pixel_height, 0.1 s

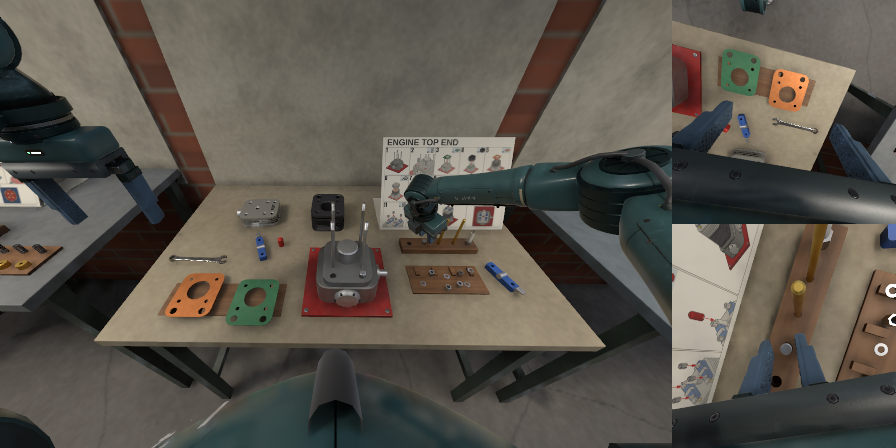R 275 474 486, 37 90 21, 49 0 -87, 25. L -332 211 262, 1 100 0, -100 1 0, 110. Base. Head 0 41. Camera 527, 0 66 75, 100 0 0

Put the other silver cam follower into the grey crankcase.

R425237043500500500500 L113213317 B500500500
